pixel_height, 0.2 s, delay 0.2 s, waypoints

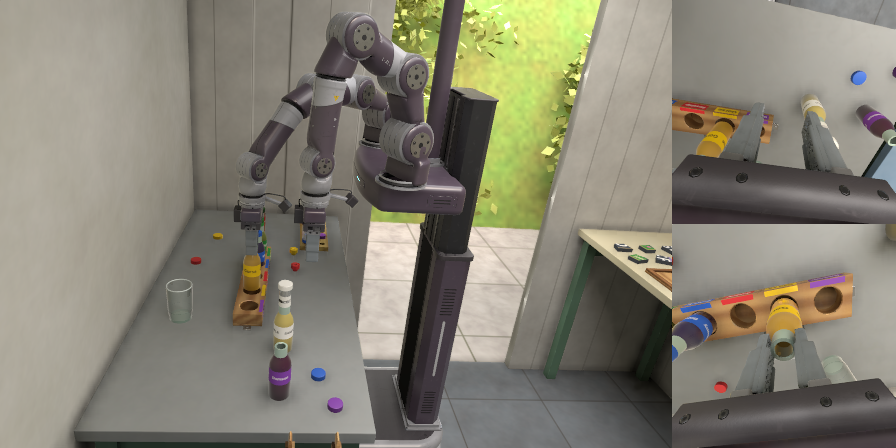R -177 579 1165, 1 100 1, 6 1 -100, 25. L -17 520 1049, 0 100 0, 6 0 -100, 44. Base. Camera 744, 3 39 92, 100 -8 0

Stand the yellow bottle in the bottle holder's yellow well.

R251257136501499500475 L311251224499500500500 B501500500
